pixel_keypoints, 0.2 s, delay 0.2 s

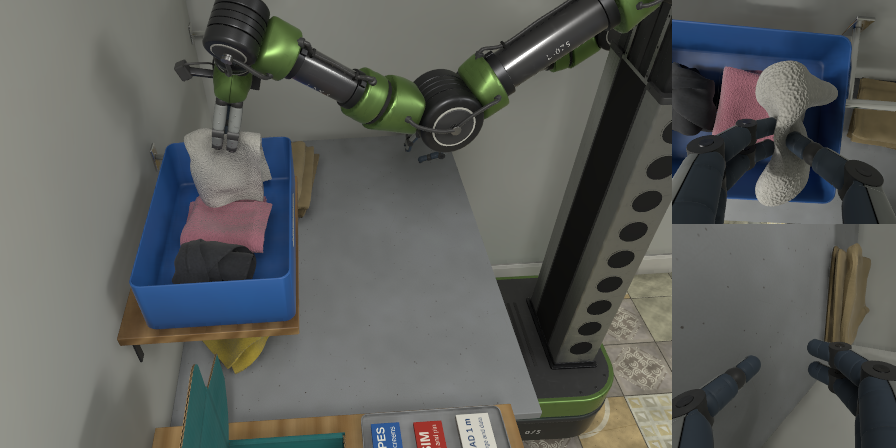R 217 -195 1534, -74 51 43, -67 -52 -53, 43, tips 0 -30 146, 12 30 147, -12 30 147. L -181 -142 939, -22 72 66, -4 -69 73, 7, tips 0 10 142, 12 -13 146, -12 -14 146. Base. Camera 1001, -3 -73 -68

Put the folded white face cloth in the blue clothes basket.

R616352500587402501571379499t500501500i500500500m500500500 L395314497391403495389414500t500484492i500515493m500517493 B500500500
